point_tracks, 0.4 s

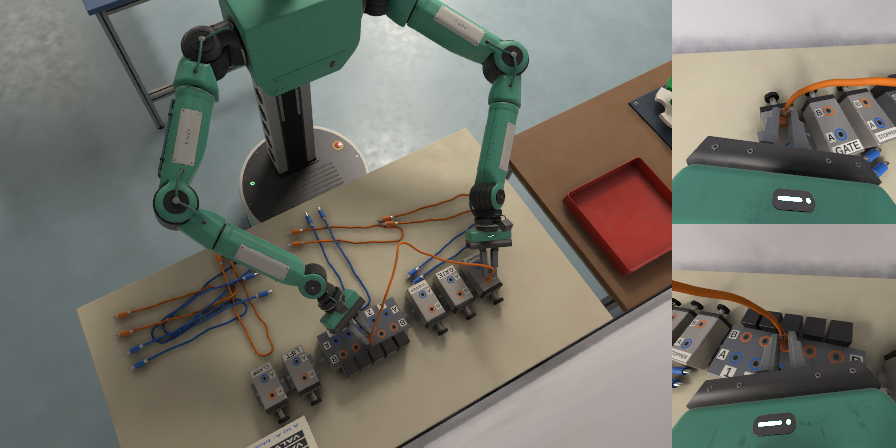R 80 288 1317, 66 71 25, -64 70 -32, 13. L 415 132 1387, 8 99 15, -100 8 -3, 13. Base. Camera 1389, -1 -42 -91
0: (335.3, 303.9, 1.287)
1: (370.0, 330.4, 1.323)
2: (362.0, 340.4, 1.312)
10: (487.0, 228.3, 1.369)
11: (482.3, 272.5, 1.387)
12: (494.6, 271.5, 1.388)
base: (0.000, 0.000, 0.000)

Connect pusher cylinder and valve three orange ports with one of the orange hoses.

0: (335.4, 305.3, 1.296)
1: (368.0, 333.4, 1.331)
2: (363.2, 339.4, 1.325)
10: (486.4, 230.1, 1.377)
11: (483.9, 273.6, 1.397)
12: (491.2, 273.0, 1.398)
